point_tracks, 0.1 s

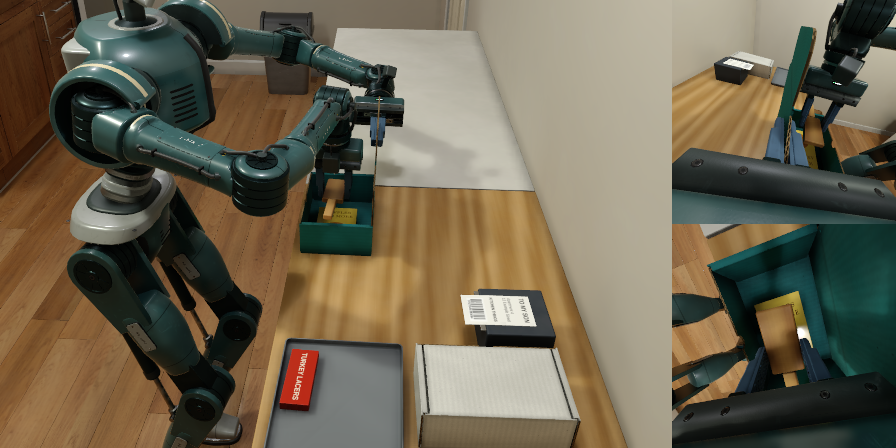R -3 -69 1422, 1 76 65, 99 9 -12, 43. L 88 -181 1470, -8 74 -67, -100 -6 5, 3. Base. Camera 1673, 0 -84 -54
0: (332.9, 141.6, 1.343)
1: (318.5, 188.6, 1.426)
2: (348.7, 191.2, 1.418)
10: (378.1, 103.7, 1.550)
11: (370.7, 138.4, 1.471)
12: (381.4, 139.0, 1.470)
base: (0.000, 0.000, 0.000)

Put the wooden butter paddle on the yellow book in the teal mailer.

0: (334.8, 135.1, 1.368)
1: (321.2, 182.1, 1.449)
2: (349.7, 183.4, 1.445)
10: (378.1, 103.6, 1.550)
11: (370.0, 138.3, 1.471)
12: (382.0, 139.0, 1.470)
